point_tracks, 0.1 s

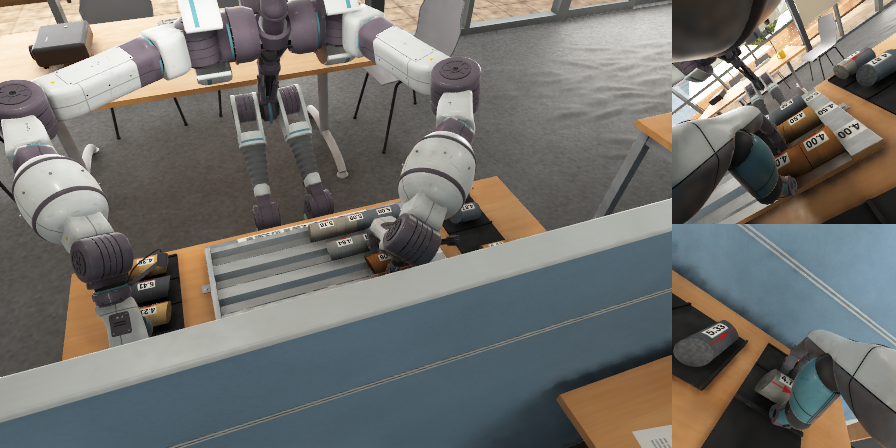R -365 296 897, 4 78 63, 32 59 -74, 54, tips 22 21 153, 30 95 155, 6 95 154. L 120 83 1099, -3 64 77, 31 74 -60, 41, tips 21 -27 153, 29 -88 155, 6 -89 154. Base. Camera 873, -1 -71 -71
0: (130.3, 335.4, 0.821)
1: (149.5, 358.2, 0.924)
2: (150.2, 389.3, 0.869)
3: (0.022, 0.021, 0.153)
4: (0.030, 0.095, 0.155)
5: (0.006, 0.095, 0.154)
10: (390.9, 226.0, 1.006)
11: (389.7, 267.5, 1.080)
12: (380.1, 247.8, 1.117)
13: (0.021, -0.027, 0.153)
14: (0.029, -0.088, 0.155)
15: (0.006, -0.089, 0.154)
base: (0.000, 0.000, 0.000)

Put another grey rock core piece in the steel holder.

0: (130.3, 335.3, 0.821)
1: (149.5, 360.0, 0.920)
2: (150.1, 387.0, 0.873)
3: (0.022, 0.026, 0.153)
4: (0.030, 0.090, 0.155)
5: (0.006, 0.090, 0.154)
10: (390.9, 226.1, 1.006)
11: (388.6, 265.4, 1.084)
12: (381.0, 249.8, 1.113)
13: (0.021, -0.026, 0.153)
